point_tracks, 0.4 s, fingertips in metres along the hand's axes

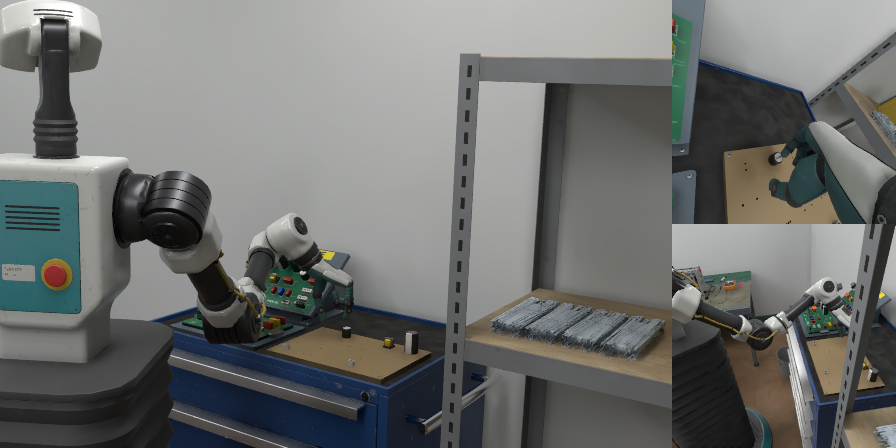R -3 205 1898, 1 99 16, 97 -5 24, 22, tips 15 21 124, 15 72 126, 6 44 74, -10 40 66, -21 39 60. Base. Camera 590, 3 -98 -18
0: (333.1, 261.6, 1.879)
1: (324.8, 314.5, 1.893)
2: (342.7, 313.1, 1.903)
3 thumb: (0.015, 0.021, 0.124)
4 index: (0.015, 0.072, 0.126)
5 middle: (0.006, 0.044, 0.074)
6 ring: (-0.010, 0.040, 0.066)
7 little: (-0.021, 0.039, 0.060)
base: (0.000, 0.000, 0.000)

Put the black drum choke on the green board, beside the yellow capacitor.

0: (344.4, 265.9, 1.882)
1: (335.5, 317.8, 1.903)
2: (354.0, 317.9, 1.901)
3 thumb: (0.014, 0.022, 0.124)
5 middle: (0.006, 0.044, 0.073)
